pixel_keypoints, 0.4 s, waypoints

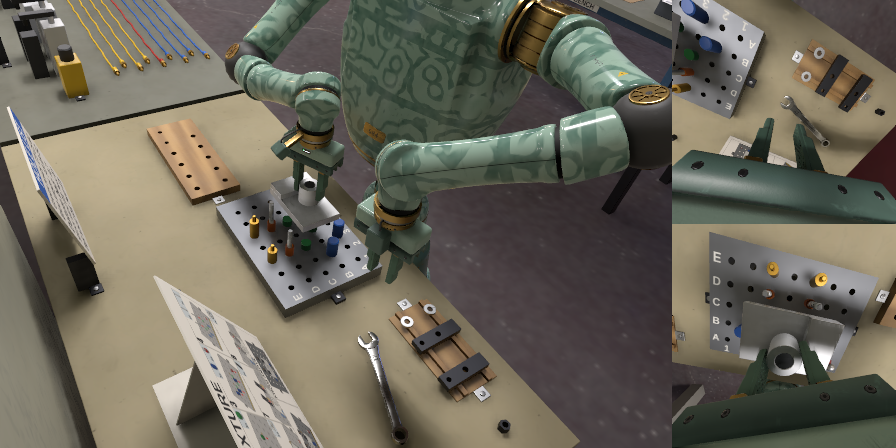R -54 -71 1037, -11 72 69, -85 -42 31, 42. L 77 74 847, -9 71 70, 74 52 -43, 28. Base. Camera 1681, 10 -71 -69

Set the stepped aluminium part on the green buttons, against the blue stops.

R478389519484468519464452516 L557486500 B500500500
